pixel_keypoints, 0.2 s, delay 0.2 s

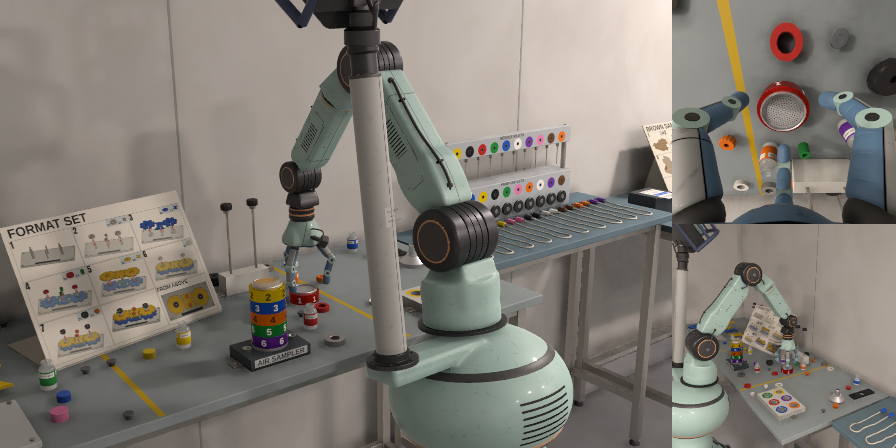R -76 132 1878, 2 96 26, -100 4 -8, 88, tips 0 -52 147, 45 26 146, -45 26 146. Base. Camera 1539, -2 -96 -27

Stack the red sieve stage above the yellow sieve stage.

R465512501491583502442586501t500500500i500500500m500501500 B500500500
